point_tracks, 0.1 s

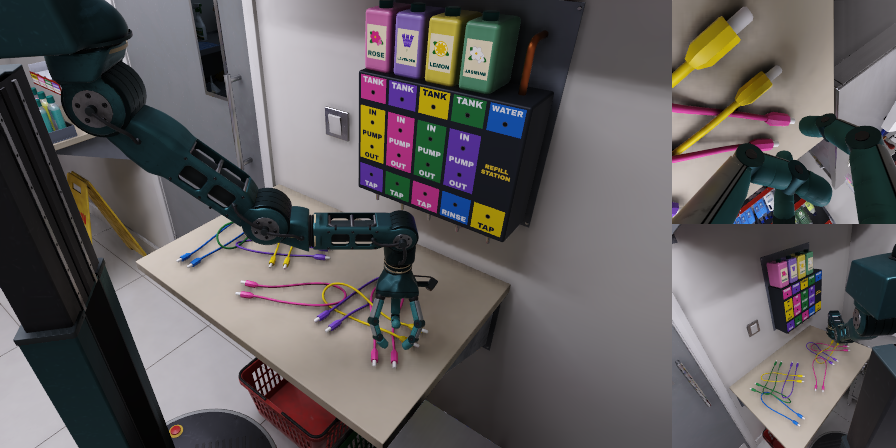R 126 248 1002, -4 100 -4, -9 -5 -99, 37, tips 0 30 106, 22 13 152, -22 13 152. Base. Camera 1713, -2 -83 -56
0: (396.0, 282.8, 1.007)
1: (393.6, 336.8, 1.031)
2: (394.5, 342.2, 0.974)
3: (0.000, 0.030, 0.106)
4: (0.022, 0.013, 0.152)
5: (-0.022, 0.013, 0.152)
base: (0.000, 0.000, 0.000)

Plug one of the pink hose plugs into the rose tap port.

0: (395.4, 288.2, 1.018)
1: (393.2, 341.5, 1.041)
2: (394.0, 347.2, 0.984)
3: (0.000, 0.029, 0.106)
4: (0.023, 0.013, 0.153)
5: (-0.023, 0.013, 0.153)
